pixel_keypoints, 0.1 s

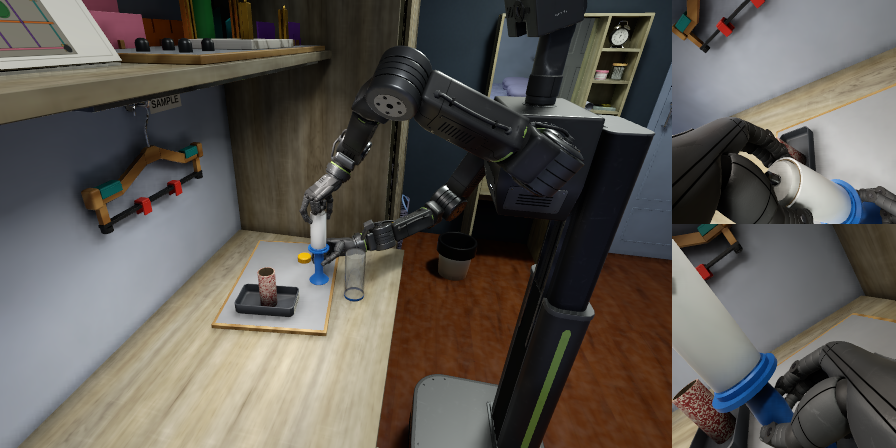R -47 100 1038, -60 57 -56, -78 -28 55, 18, tips 12 21 105, 19 52 105, 4 52 105, -9 36 47, -18 35 43. L -47 -18 971, 2 90 43, 92 -18 34, 37, tips 13 -13 105, 20 -63 105, 5 -63 105, -8 -34 52, -18 -33 46. Base. Camera 634, 1 -89 -45

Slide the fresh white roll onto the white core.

R507515501485555505479551497t498527490i498485494m500489496r500500500l500500500 L480423499488487496473490502t501499500i500501500m500501500r500500500l500500500 B500500500
